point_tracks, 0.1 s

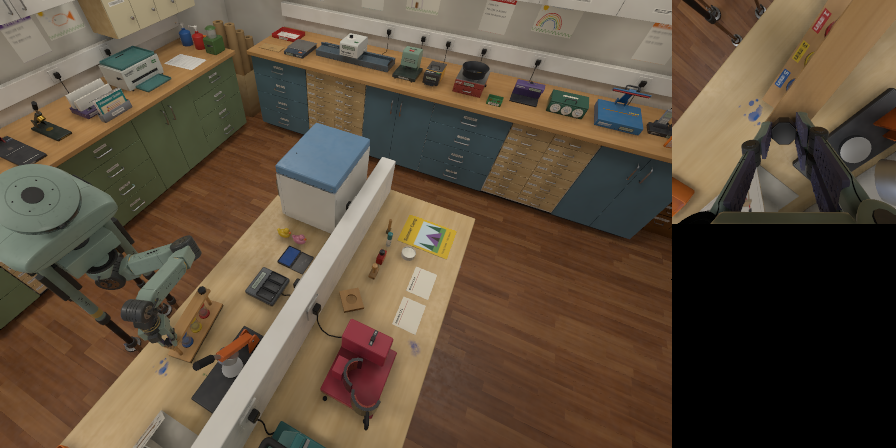R -615 426 1228, -1 64 77, 95 -24 21, 29. Base. Camera 1384, 1 -64 -77
0: (153.5, 326.3, 1.135)
1: (159.8, 341.5, 1.223)
2: (173.9, 337.3, 1.233)
base: (0.000, 0.000, 0.000)

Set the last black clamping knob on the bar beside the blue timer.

0: (153.1, 326.4, 1.135)
1: (157.3, 342.2, 1.221)
2: (175.8, 336.8, 1.234)
